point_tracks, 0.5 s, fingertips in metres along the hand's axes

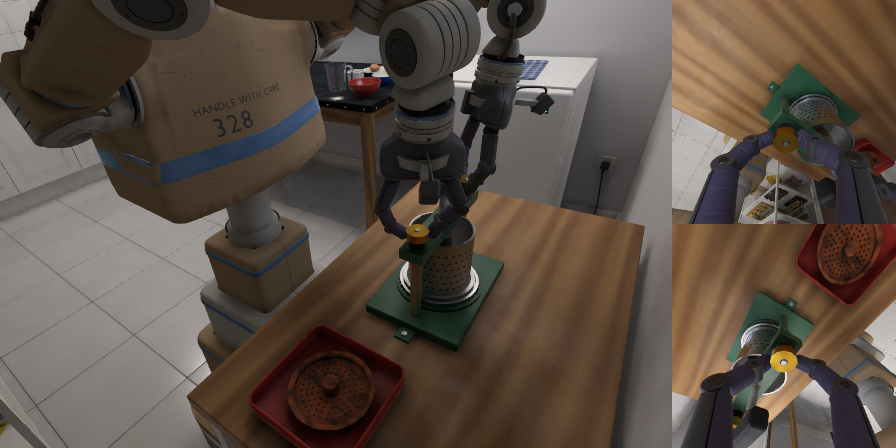R 106 8 506, 10 72 69, -99 0 15, 20, tips 0 -19 144, 0 18 146. L 207 -72 610, -8 84 54, 4 55 -84, 21, tips 0 21 145, 0 -17 146. Base. Camera 459, -9 -83 -54
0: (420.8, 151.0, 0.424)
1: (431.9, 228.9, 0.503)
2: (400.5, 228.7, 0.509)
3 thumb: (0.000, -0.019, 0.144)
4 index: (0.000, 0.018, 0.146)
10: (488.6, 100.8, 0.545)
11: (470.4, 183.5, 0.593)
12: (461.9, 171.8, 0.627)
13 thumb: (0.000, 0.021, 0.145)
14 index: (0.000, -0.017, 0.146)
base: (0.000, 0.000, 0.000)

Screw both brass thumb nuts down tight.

0: (420.8, 150.2, 0.423)
1: (426.0, 228.3, 0.504)
2: (406.0, 228.2, 0.507)
3 thumb: (0.000, -0.010, 0.142)
4 index: (0.000, 0.000, 0.140)
10: (488.4, 99.8, 0.543)
11: (468.5, 180.6, 0.597)
12: (462.9, 172.9, 0.620)
13 thumb: (0.000, 0.011, 0.141)
14 index: (0.000, -0.001, 0.140)
